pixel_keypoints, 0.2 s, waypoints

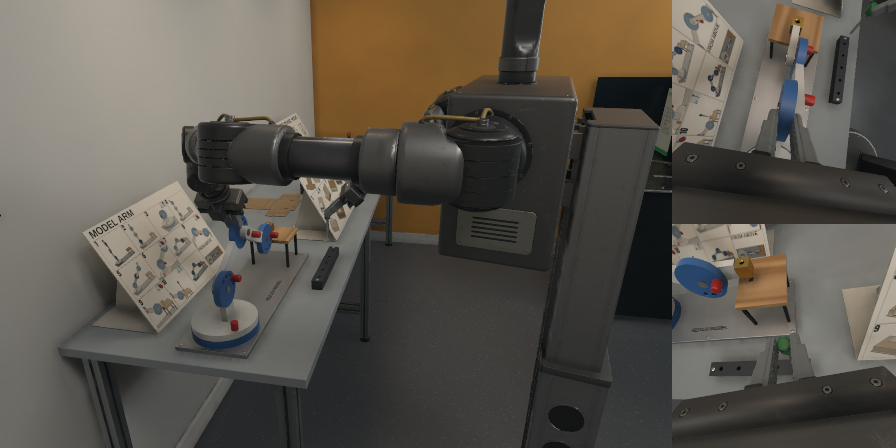R -23 -37 1462, -72 63 30, 6 -37 93, 16. L -259 -2 1179, 14 54 83, 98 6 -20, 16. Base. Camera 679, -2 -93 -38

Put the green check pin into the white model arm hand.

R508422481480462486480459476 L382454498401497500394497497 B500500500
